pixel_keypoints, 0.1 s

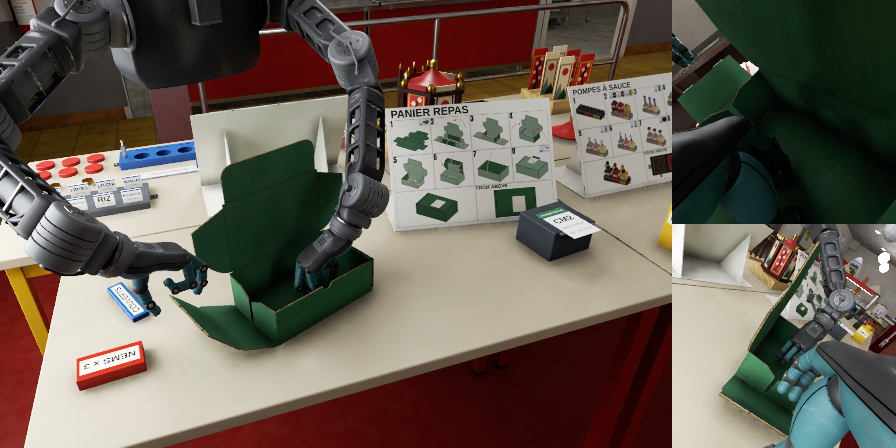R -264 119 846, 10 80 60, 74 -46 49, 56, tips 15 11 124, 23 82 125, 6 82 125, -10 40 66. L -35 133 1062, 6 85 53, 90 -27 34, 26, tips 17 -25 124, 24 -65 124, 6 -65 124, -10 -40 62. Base. Camera 1474, -3 -86 -51

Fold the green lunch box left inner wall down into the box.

R294526476298635474343593478t500500500i500500500m499500500r500499501 L479531512492597510475607512t498496499i499499501m500498501r500500499 B500500500
